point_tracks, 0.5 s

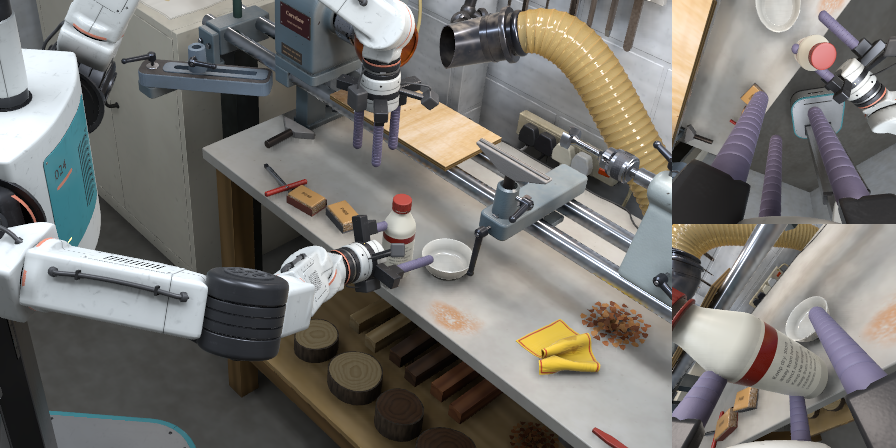R 134 41 1697, 72 -19 66, 65 49 -57, 81. L 70 -133 1639, -3 78 63, 0 63 -78, 56. Camera 1182, 3 -78 -63
0: (361.9, 259.4, 1.617)
1: (389.0, 231.6, 1.726)
2: (427.5, 259.5, 1.668)
10: (378.6, 89.3, 1.564)
11: (375.4, 160.3, 1.610)
12: (373.9, 136.1, 1.669)

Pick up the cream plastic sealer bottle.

0: (337.9, 231.2, 1.653)
1: (367.0, 206.4, 1.759)
2: (401.8, 231.4, 1.705)
10: (378.5, 91.9, 1.568)
11: (373.6, 162.6, 1.614)
12: (375.1, 138.6, 1.673)
